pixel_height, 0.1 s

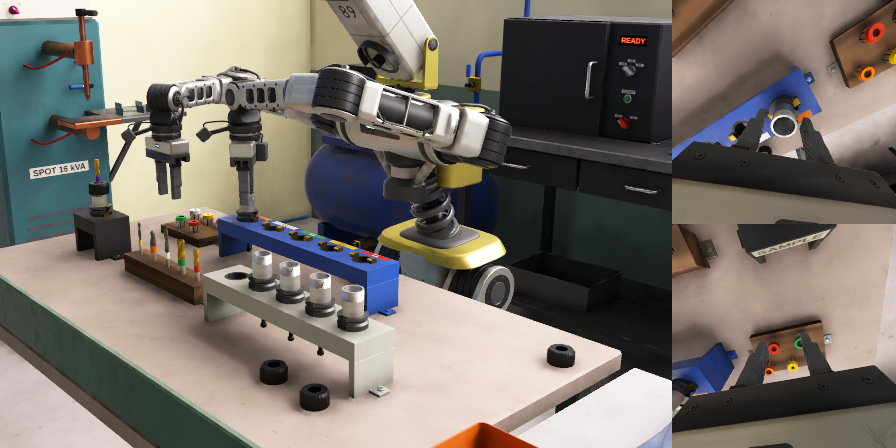R -371 444 1788, 0 100 0, -67 0 74, 46. L -186 425 1670, 0 100 0, 5 0 100, 47. Base. Camera 561, 0 28 96, 100 0 0

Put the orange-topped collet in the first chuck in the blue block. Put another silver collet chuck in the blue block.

R189198098500500500500 L246185159500496500504
